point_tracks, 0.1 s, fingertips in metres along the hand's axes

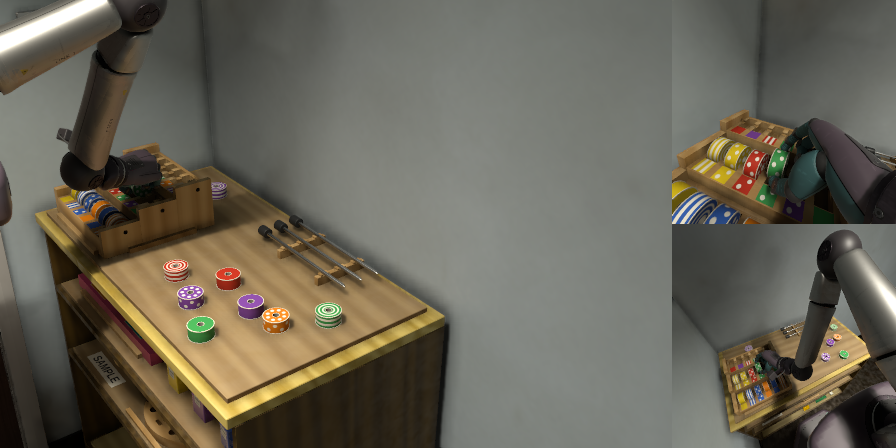R -411 -87 1638, -13 42 90, 72 -58 38, 26, tips 15 19 124, 16 75 126, 7 45 66, -10 42 59, -21 41 53. Base. Camera 784, 0 -89 -46
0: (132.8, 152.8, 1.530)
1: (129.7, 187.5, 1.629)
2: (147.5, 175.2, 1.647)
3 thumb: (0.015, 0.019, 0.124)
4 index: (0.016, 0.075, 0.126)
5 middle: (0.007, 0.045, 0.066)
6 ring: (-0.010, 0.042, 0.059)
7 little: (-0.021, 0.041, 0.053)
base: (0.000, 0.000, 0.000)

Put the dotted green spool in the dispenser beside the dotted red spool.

0: (133.0, 153.4, 1.531)
1: (132.6, 186.4, 1.632)
2: (144.6, 178.1, 1.644)
3 thumb: (0.015, 0.025, 0.123)
4 index: (0.016, 0.066, 0.125)
6 ring: (-0.010, 0.041, 0.059)
